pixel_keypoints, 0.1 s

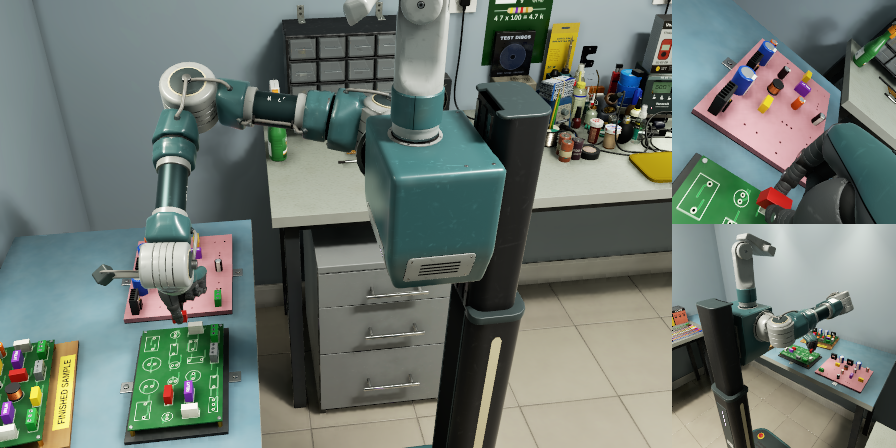R -283 161 1200, 0 81 58, -11 -58 81, 0, tips 15 37 124, 16 59 125, 7 44 65, -10 41 57, -22 41 52. Base. Camera 885, 0 -83 -56

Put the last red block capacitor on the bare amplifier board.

R344584469353668471354656472t502516494i502485494m500500498r500501499l500500499 B500500500
